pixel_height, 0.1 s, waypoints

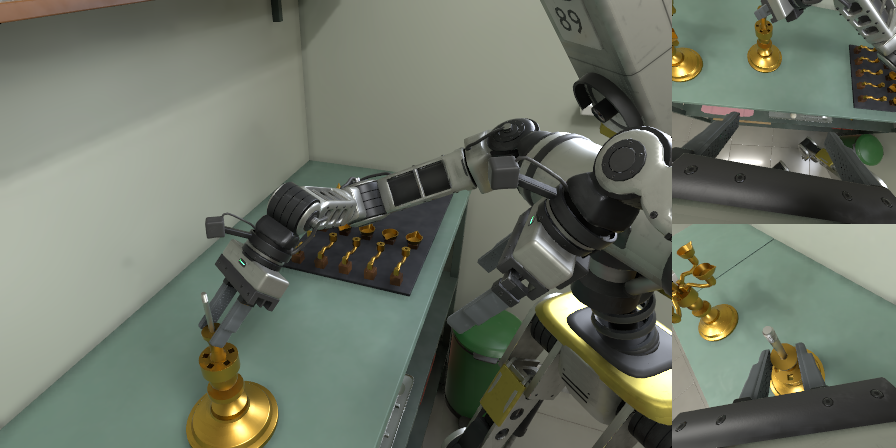R -191 463 484, -58 71 -41, -59 -1 81, 31. L 149 338 410, -50 82 28, 50 0 87, 110. Base. Camera 665, -2 52 86, 100 3 0

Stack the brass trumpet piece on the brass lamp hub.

R213329202500500500517 L476287326500500499500 B500500500
